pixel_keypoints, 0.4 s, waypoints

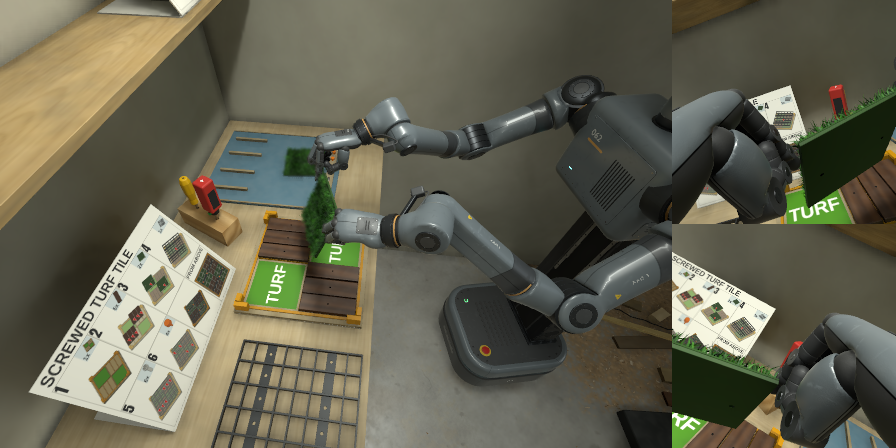R -42 -124 856, -40 76 51, -91 -26 -34, 0, tips 23 44 81, 24 49 124, 6 44 75, -13 40 67. L 1 14 748, -40 24 88, 91 25 34, 0, tips 23 -44 80, 24 -49 124, 6 -44 75, -13 -40 67. Base. Camera 1726, 0 -63 -77

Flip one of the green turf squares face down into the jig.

R502363497486428497479425497t500501500i500503500m500500500r500499500 L525485503503507503495504503t500500500i501493501m500500500r500501500 B500500508
